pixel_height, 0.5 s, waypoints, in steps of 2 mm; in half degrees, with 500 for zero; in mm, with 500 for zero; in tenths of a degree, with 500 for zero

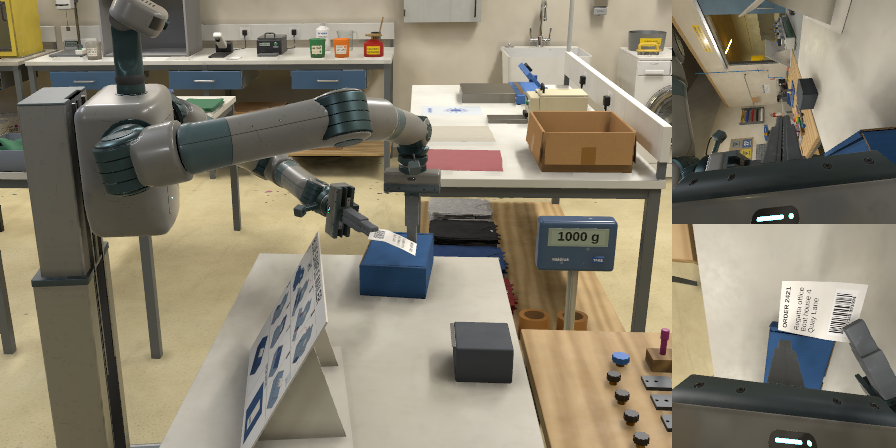R 168 668 1831, 0 100 0, -98 0 19, 0. L 70 635 1794, 52 8 -85, -12 99 2, 0. Base. Camera 1617, -1 33 95, 100 2 0

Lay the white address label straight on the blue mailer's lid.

R411237475500500500501 L376226474499503498499 B500500500
